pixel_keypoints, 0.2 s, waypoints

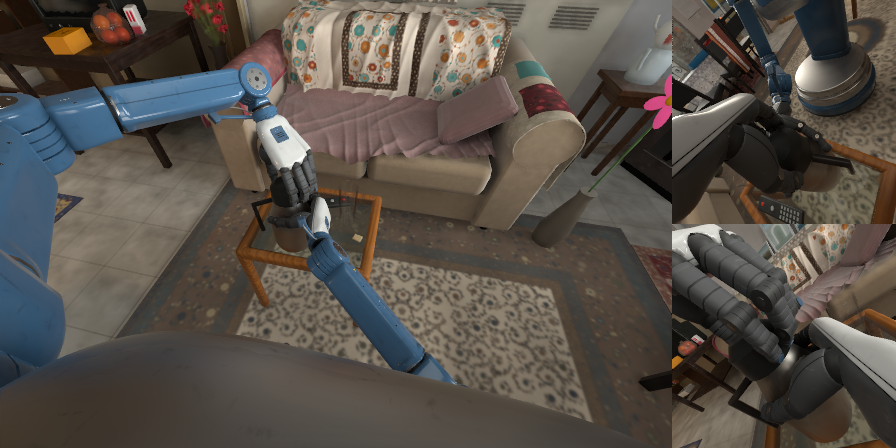R -155 -54 860, -80 -20 56, 54 -64 55, 111, tips 22 0 176, 30 134 181, 6 130 178, -17 135 174, -39 136 151. L -145 -98 784, -1 64 77, -65 -59 48, 83, tips 22 -13 177, 30 -117 178, 5 -118 178, -18 -112 172, -39 -127 155. Camera 768, 0 -65 -76

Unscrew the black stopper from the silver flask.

R479485505439493510462459500t493533499i499493501m501488499r501496500l500497502 L445397498436446472466450526t502465495i499520498m500512498r500500500l500500500
